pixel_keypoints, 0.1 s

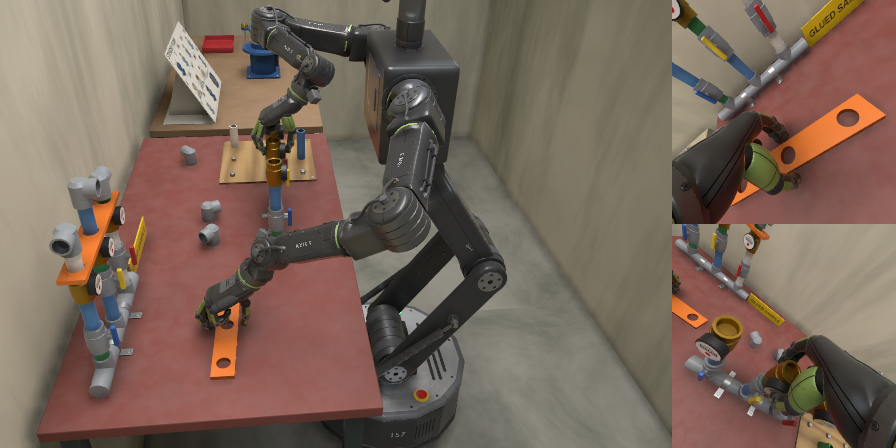R -151 -191 1465, -3 83 56, -99 5 -13, 44, tips 15 18 125, 24 77 125, 6 78 125, -10 43 56, -22 42 51. L -238 213 1271, -2 82 58, 100 -4 8, 55, tips 15 -12 124, 24 -82 125, 6 -82 125, -10 -40 66, -21 -39 59. Base. Camera 1702, 2 -82 -57

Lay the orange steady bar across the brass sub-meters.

R438319500449385499430387501t500512498i499493499m501493498r500500500l500500500 L386583502409644502372647502t500500500i500500500m500500500r500500500l500499499 B500500500
